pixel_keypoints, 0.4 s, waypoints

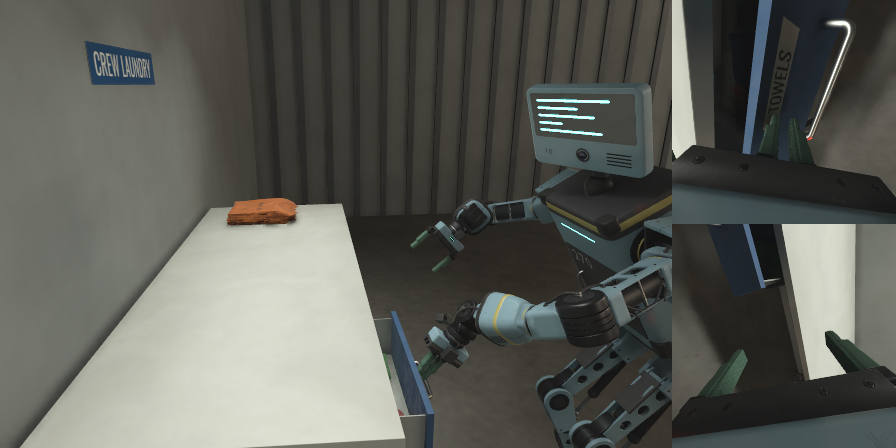R 304 112 1547, -74 66 13, -67 -70 -26, 110. L 235 403 1232, -61 76 20, 79 57 22, 13. Base. Camera 1489, -2 -96 -29

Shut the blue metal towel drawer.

R614512506598565506575526506 L595677500569728500559716498 B500500500
